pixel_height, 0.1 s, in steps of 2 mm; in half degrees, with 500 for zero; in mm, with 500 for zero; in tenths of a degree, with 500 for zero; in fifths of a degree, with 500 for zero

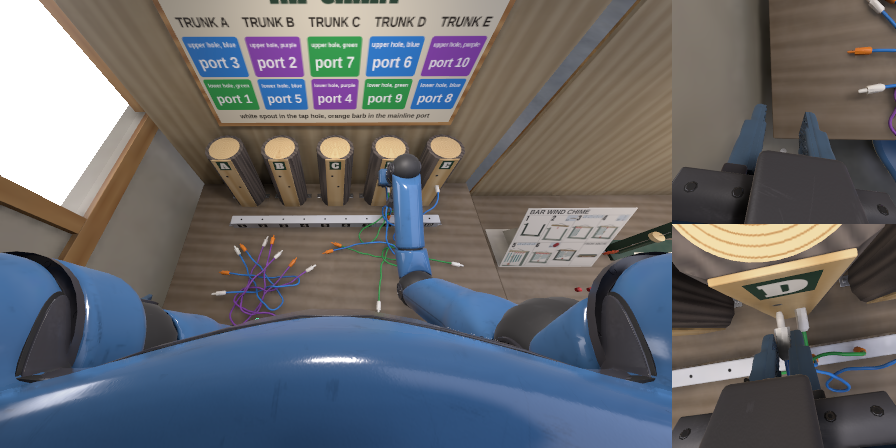R 186 661 522, 0 88 47, 100 0 0, 14. L -549 646 111, -22 84 50, 92 35 -19, 35. Base. Head 0 62. Camera 1738, 0 88 47, 100 0 0

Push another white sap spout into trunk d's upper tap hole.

R385180539500500500486 L137297546 B500500500
